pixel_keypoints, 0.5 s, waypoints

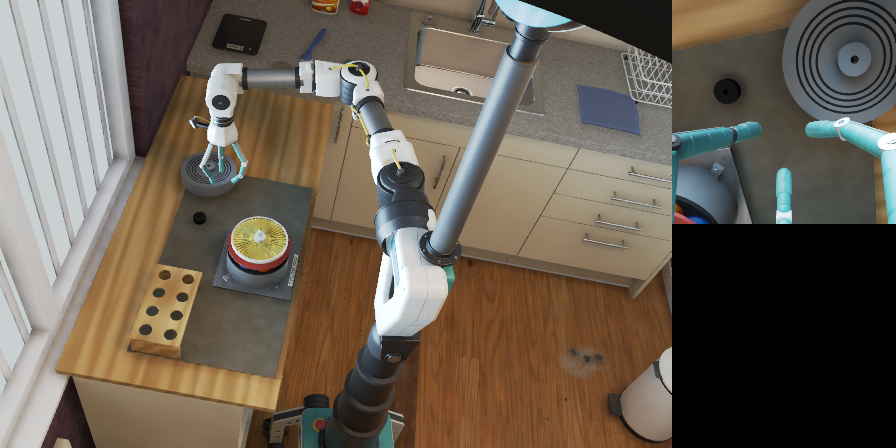R -324 -137 1985, -10 68 73, 73 -45 52, 50, tips 0 -32 199, 27 15 200, -27 16 200. Base. Camera 1610, 14 -62 -77

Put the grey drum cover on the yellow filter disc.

R371352546361407543383392544t500500500i500500500m500500500 B500500500
